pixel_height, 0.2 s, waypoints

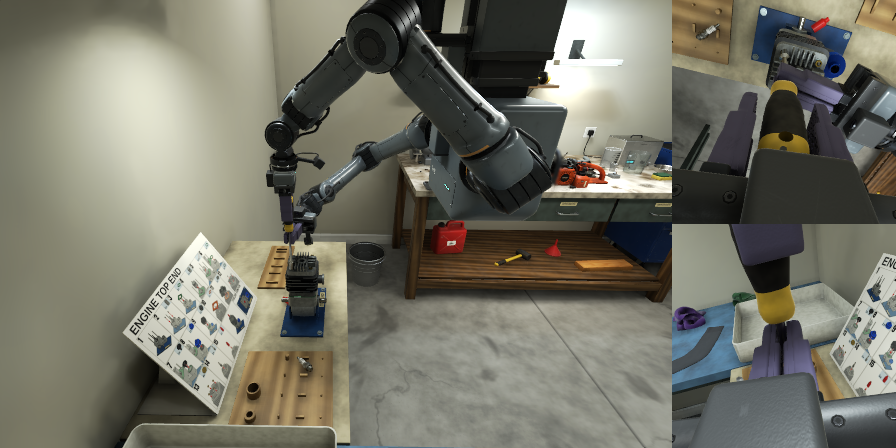R -127 465 810, -19 0 -98, -98 0 19, 6. L -128 386 808, 0 100 0, -5 0 100, 44. Base. Camera 772, 0 46 89, 100 0 0

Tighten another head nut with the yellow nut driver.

R289237306500500500501 L287211387500482500500 B500500500
